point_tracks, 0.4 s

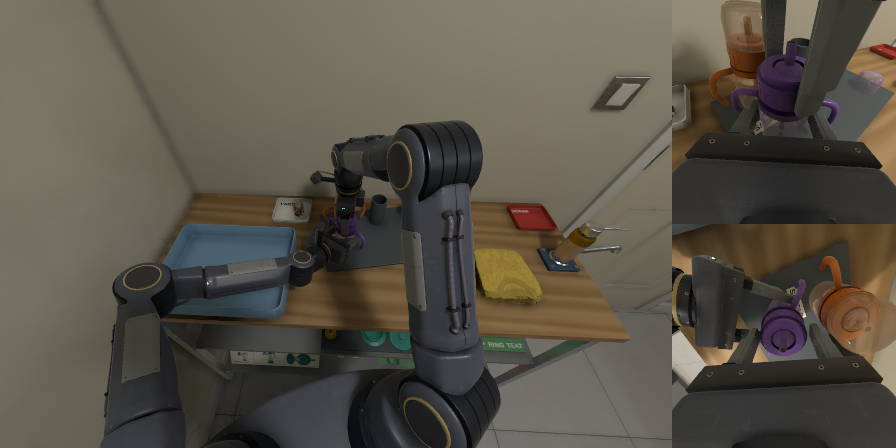R 32 -10 793, 0 66 75, 16 -74 65, 72. L 31 28 830, 54 -37 76, 82 42 -38, 67. Base. Camera 706, 0 -66 -75
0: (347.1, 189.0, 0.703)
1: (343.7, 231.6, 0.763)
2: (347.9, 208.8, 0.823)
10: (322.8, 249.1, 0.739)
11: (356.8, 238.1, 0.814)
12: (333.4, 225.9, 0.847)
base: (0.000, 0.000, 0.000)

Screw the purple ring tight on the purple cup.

0: (347.2, 189.2, 0.703)
1: (356.3, 229.2, 0.769)
2: (336.2, 211.1, 0.817)
10: (322.8, 249.0, 0.739)
11: (356.1, 237.7, 0.815)
12: (334.1, 226.3, 0.846)
